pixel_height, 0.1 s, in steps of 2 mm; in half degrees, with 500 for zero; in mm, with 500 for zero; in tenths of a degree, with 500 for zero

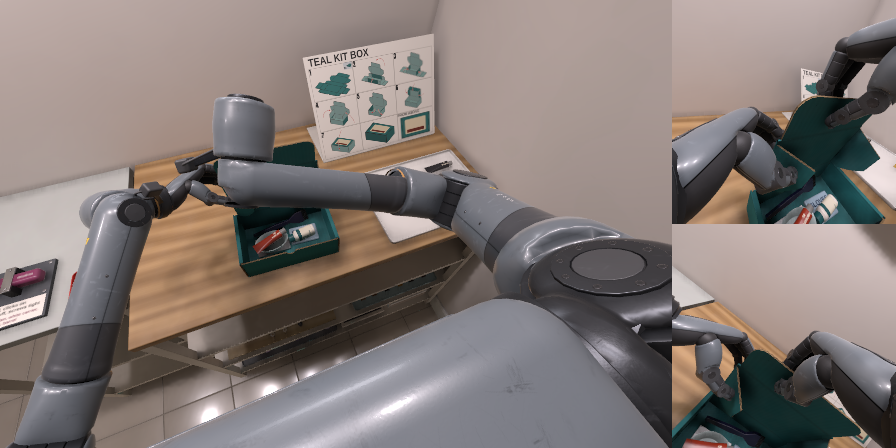R -180 396 407, -6 99 15, -36 -16 92, 0, tips 17 40 123, 24 54 124, 6 53 124, -13 52 121. L -227 471 396, 78 61 14, 14 5 -99, 30, tips 16 -25 123, 26 -71 124, 6 -73 124, -15 -69 121. Base. Camera 1498, 0 84 55, 100 0 0

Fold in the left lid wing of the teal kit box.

R247164548499500500500t504526488i499485493m500493496r500495498 L235189513500491498493t501494499i500503500m500502500r500502500
